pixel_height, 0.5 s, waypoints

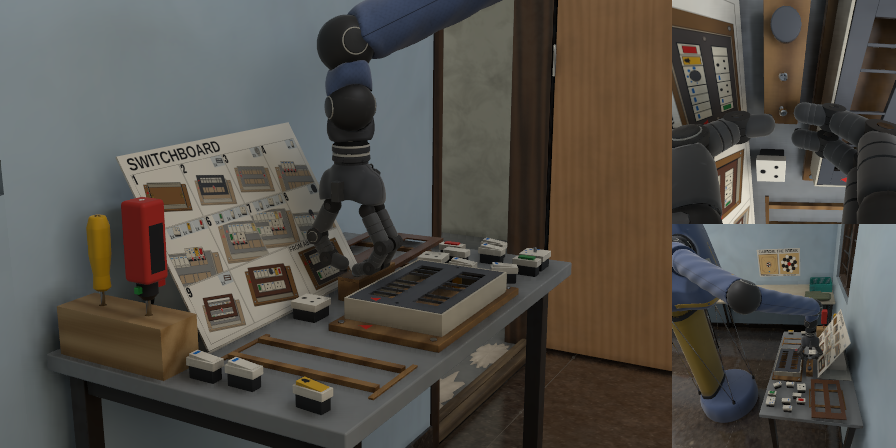R 21 416 1412, 0 100 -1, 84 -1 -54, 18, tips 0 -21 158, 15 19 160, -15 19 160. Camera 467, 0 23 97, 100 2 0

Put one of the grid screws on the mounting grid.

R352274044500500500495t500505500i500496500m500496500
